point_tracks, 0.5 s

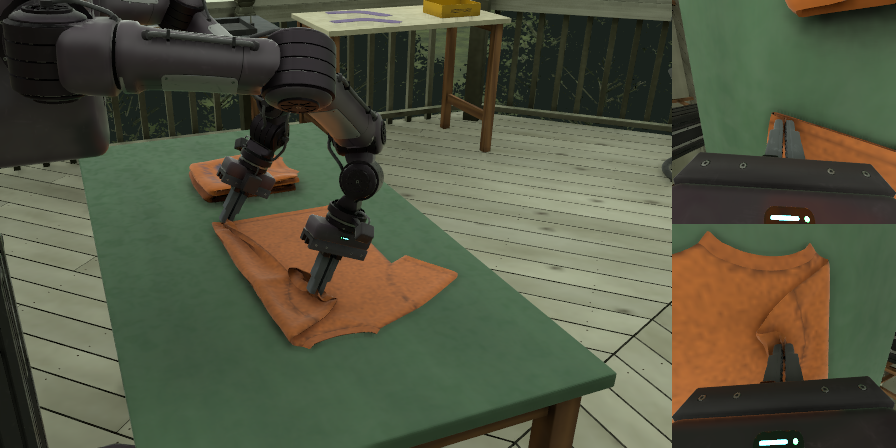R -35 109 1232, -38 89 26, -84 -21 -50, 4. L -234 -15 1507, -46 87 20, 80 30 52, 3. Base. Camera 664, 0 -90 -43
0: (341.1, 224.5, 1.202)
1: (321.0, 286.4, 1.238)
2: (309.6, 284.2, 1.226)
10: (250.4, 166.8, 1.483)
11: (230.8, 217.7, 1.513)
12: (221.2, 214.3, 1.500)
base: (0.000, 0.000, 0.000)

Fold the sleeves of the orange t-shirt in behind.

0: (339.0, 228.0, 1.203)
1: (319.0, 289.7, 1.240)
2: (307.4, 287.5, 1.228)
10: (250.2, 167.0, 1.483)
11: (229.8, 217.7, 1.512)
12: (221.6, 214.8, 1.501)
